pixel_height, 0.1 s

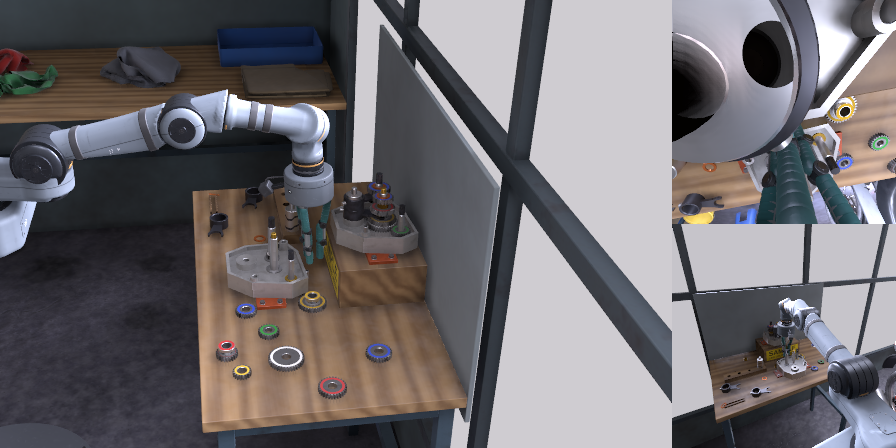R -29 960 1563, 5 100 1, 67 -3 -74, 18. Base. Camera 1020, 1 49 87, 100 -2 0

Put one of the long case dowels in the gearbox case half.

R311255054
